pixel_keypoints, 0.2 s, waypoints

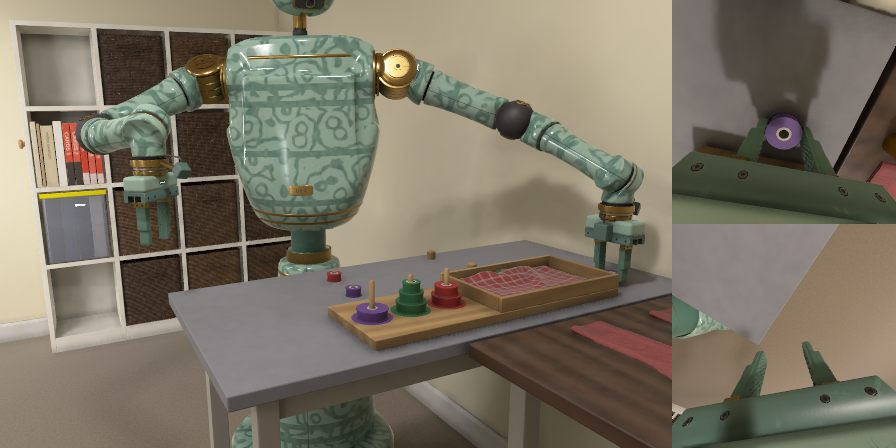R -356 23 1093, 1 98 20, -29 19 -94, 50. L 594 106 1200, 2 98 20, 43 17 -89, 45. Base. Camera 1155, -2 -98 -20

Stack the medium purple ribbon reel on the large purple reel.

R315426500330511500309522500 L776461489784548492760539488 B500500500
